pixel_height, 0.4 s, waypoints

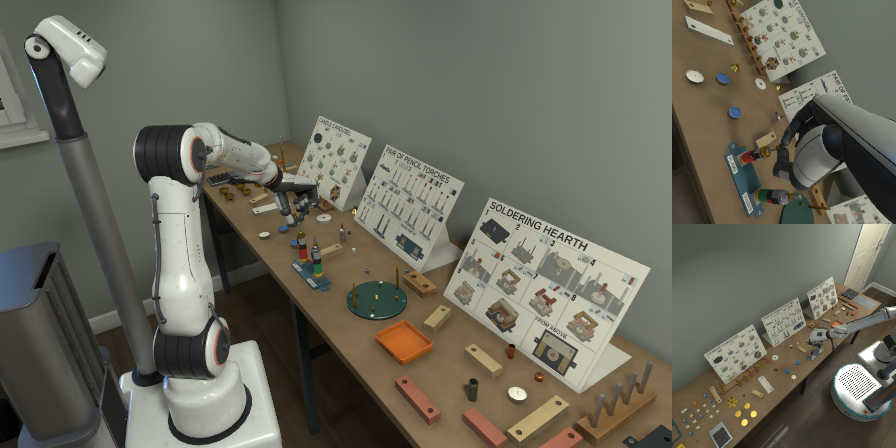R -147 666 1252, 22 97 -6, 46 -5 88, 0, tips 24 53 155, 27 78 156, 9 62 96, -14 59 85, -31 57 77. Base. Camera 827, -3 48 88, 100 7 0

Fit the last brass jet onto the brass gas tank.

R302225149t500502499i500497499m500500500r500500499l500500500 B500500500
